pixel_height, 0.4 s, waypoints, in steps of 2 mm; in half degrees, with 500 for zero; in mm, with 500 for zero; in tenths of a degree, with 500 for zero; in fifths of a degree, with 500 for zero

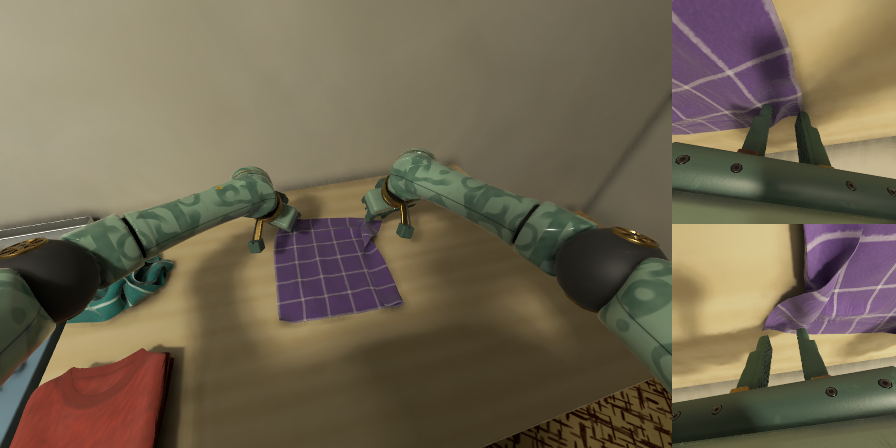R 99 456 538, -19 86 46, -93 0 -38, 30. L -128 482 533, 11 85 52, -91 -12 39, 28. Base. Head 0 42. Camera 1281, 0 67 74, 100 0 0

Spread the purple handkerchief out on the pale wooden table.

R375214412 L282220406500500501499 B500500500
